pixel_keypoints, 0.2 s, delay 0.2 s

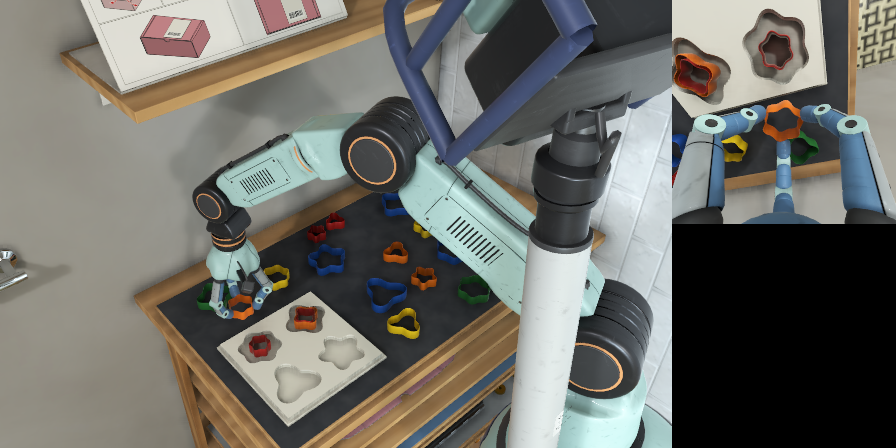R -183 148 1249, 3 79 62, -100 -4 9, 44, tips 0 -32 146, 26 15 146, -26 14 146. Base. Camera 1823, -3 -79 -62

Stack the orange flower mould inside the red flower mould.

R407567471428637477401642468t500503499i496497499m504497498 B500500500
